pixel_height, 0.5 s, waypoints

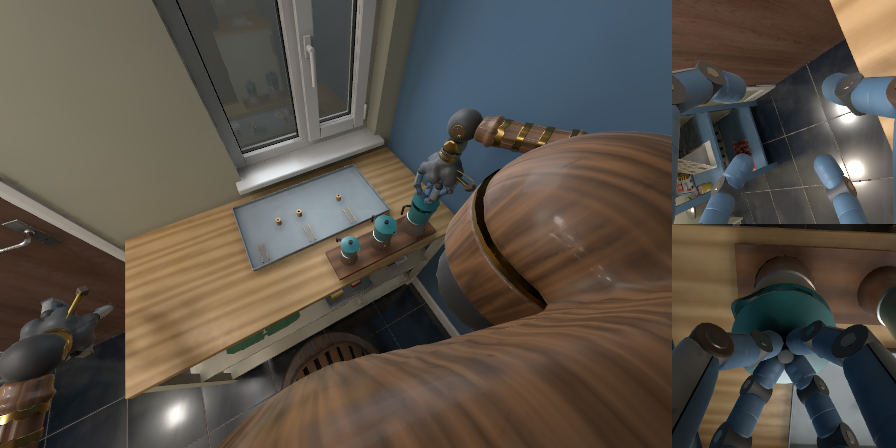R 340 633 541, 0 100 0, -96 0 26, 9, tips 0 -15 178, 17 0 179, 0 14 178, -12 0 178. L -760 702 115, -63 70 32, 67 29 68, 90, tips 0 55 179, 54 0 179, 0 -55 179, -54 0 179. Base. Head -29 57. Camera 857, 0 84 55, 100 0 0

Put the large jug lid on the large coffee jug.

R427196219500500500491t501514492i475499485m503480488r518500489 L073323155500500500501i500500500m500500500r500500500 B500500500
